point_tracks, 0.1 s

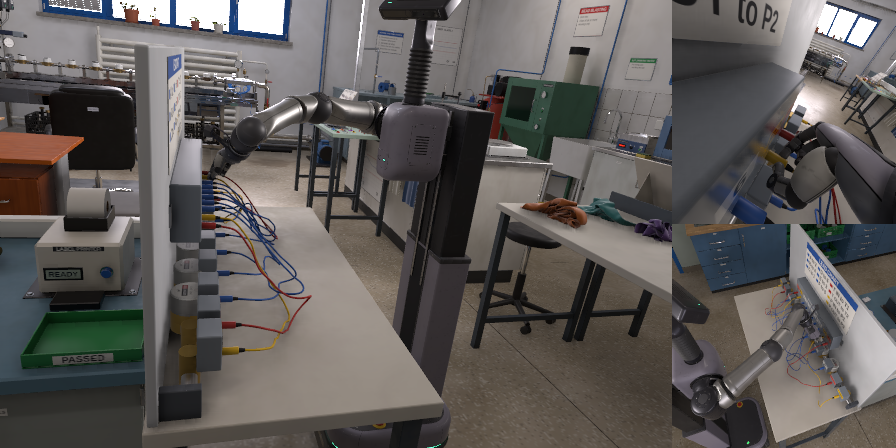R -332 -115 1216, -56 81 16, -23 -34 91, 2, tips 15 29 90, 15 48 92, 5 38 52, -9 36 46. Base. Camera 1352, 10 -94 -32
0: (232.1, 140.1, 1.197)
1: (207.7, 179.8, 1.206)
2: (207.9, 177.7, 1.226)
3: (0.015, 0.029, 0.090)
4: (0.015, 0.048, 0.092)
5: (0.005, 0.038, 0.052)
6: (-0.009, 0.036, 0.046)
base: (0.000, 0.000, 0.000)

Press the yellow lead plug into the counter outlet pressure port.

0: (232.2, 139.8, 1.196)
1: (207.7, 179.7, 1.204)
2: (207.9, 177.3, 1.227)
3: (0.015, 0.026, 0.090)
4: (0.015, 0.051, 0.092)
5: (0.005, 0.038, 0.053)
